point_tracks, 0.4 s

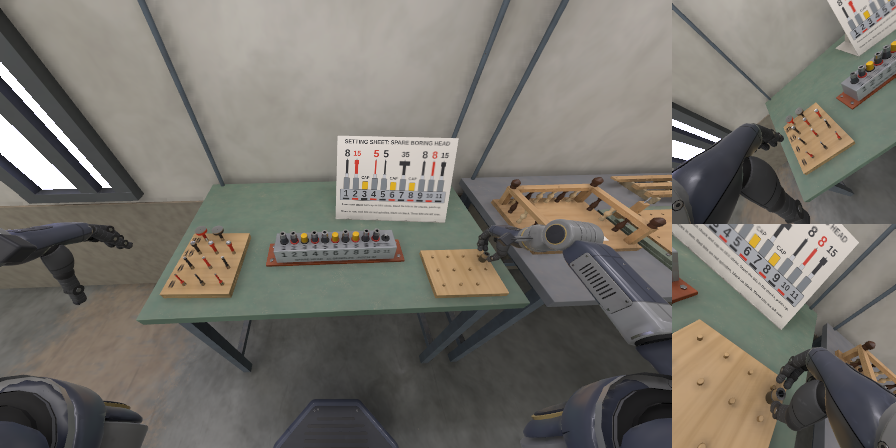R 467 89 692, -1 70 72, -5 -71 70, 25, tips 15 27 124, 24 67 125, 7 66 125, -10 41 65, -22 39 60. L -439 83 422, 0 70 72, 0 72 -70, 96, tips 15 12 123, 21 -106 124, 4 -106 125, -13 -107 122, -28 -104 102. Base. Head 0 46. Camera 615, 0 -70 -72
0: (507.8, 224.9, 0.607)
1: (489.9, 257.8, 0.677)
2: (482.4, 246.2, 0.708)
3: (0.015, 0.027, 0.124)
4: (0.024, 0.067, 0.125)
5: (0.007, 0.066, 0.125)
6: (-0.010, 0.041, 0.065)
7: (-0.022, 0.039, 0.060)
10: (42.8, 222.6, 0.336)
11: (77.7, 296.2, 0.382)
12: (122.5, 243.2, 0.463)
13: (0.015, 0.012, 0.123)
14: (0.021, -0.106, 0.124)
15: (0.004, -0.106, 0.125)
16: (-0.013, -0.107, 0.122)
17: (-0.028, -0.104, 0.102)
base: (0.000, 0.000, 0.000)
head: (-0.003, 0.798)

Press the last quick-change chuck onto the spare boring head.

0: (507.0, 226.0, 0.610)
1: (488.3, 256.9, 0.684)
2: (482.9, 248.5, 0.707)
3: (0.015, 0.034, 0.124)
4: (0.024, 0.061, 0.125)
5: (0.007, 0.060, 0.125)
7: (-0.021, 0.039, 0.059)
10: (42.5, 222.7, 0.336)
11: (77.4, 296.4, 0.381)
12: (122.4, 243.3, 0.462)
